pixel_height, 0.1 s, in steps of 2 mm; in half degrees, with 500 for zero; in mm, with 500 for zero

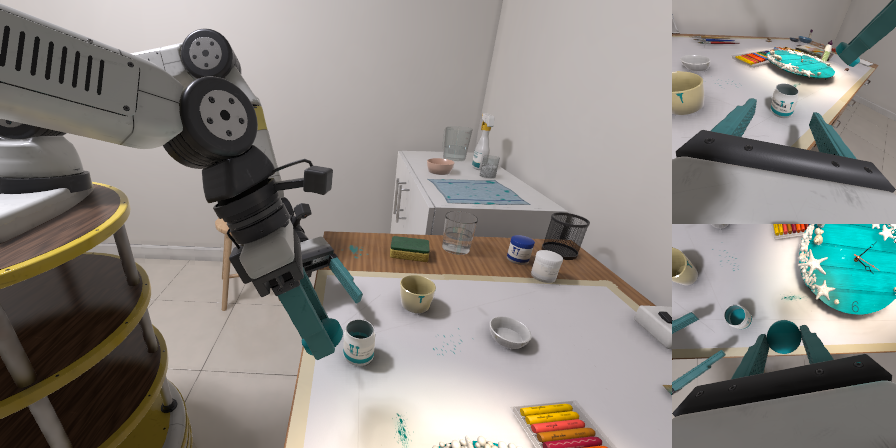R -16 288 314, 41 91 -8, 13 -14 -98, 51. L 2 373 473, 53 29 -80, -84 1 -55, 85. Camera 1178, 1 42 91, 100 -2 0

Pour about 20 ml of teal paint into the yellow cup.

R318329445500500500490 L339313397499500499500
